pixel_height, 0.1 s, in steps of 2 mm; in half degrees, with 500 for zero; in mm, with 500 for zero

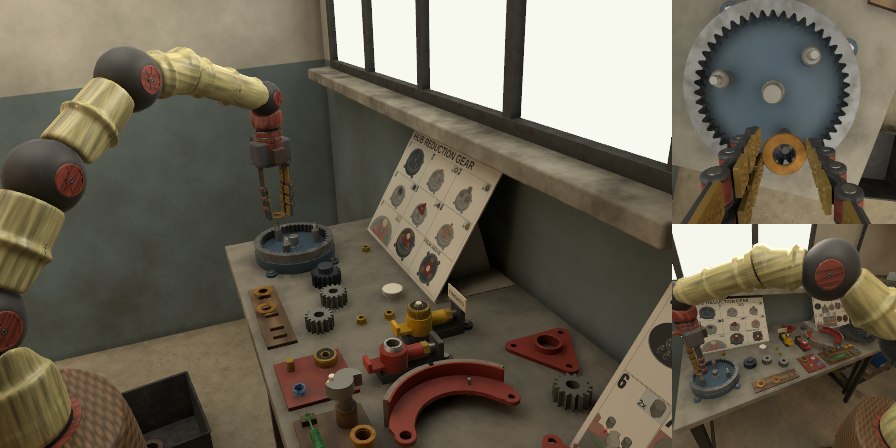R -189 510 1327, 0 100 -2, -81 -1 -58, 40. Camera 1432, -3 39 92, 100 8 0

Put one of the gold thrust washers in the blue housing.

R278213453502501500493
